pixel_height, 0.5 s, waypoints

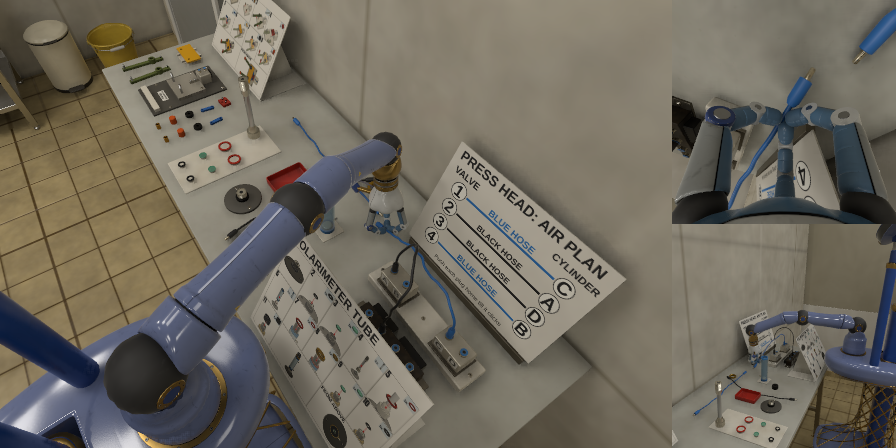R 136 932 657, 9 97 -23, 89 2 45, 3, tips 0 -11 133, 8 6 133, -5 5 131. Base. Camera 982, 0 81 59, 100 0 0

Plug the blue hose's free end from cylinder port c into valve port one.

R386229055500500500497t500504498i497497498m499498500 B500500500
